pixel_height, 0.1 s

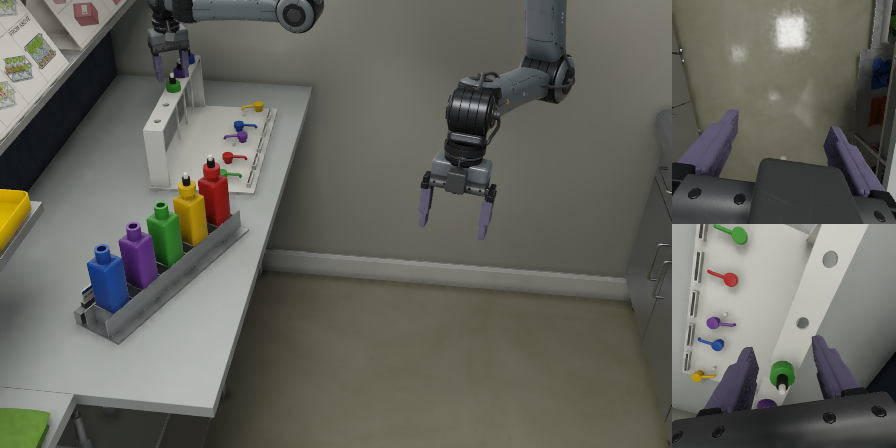R -417 919 1884, 0 100 0, -90 0 -44, 58. L 213 823 1108, -6 99 -16, -94 0 35, 94. Base. Camera 1183, 1 60 80, 100 -1 0

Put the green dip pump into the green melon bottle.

R170066261500483500500 B500500500
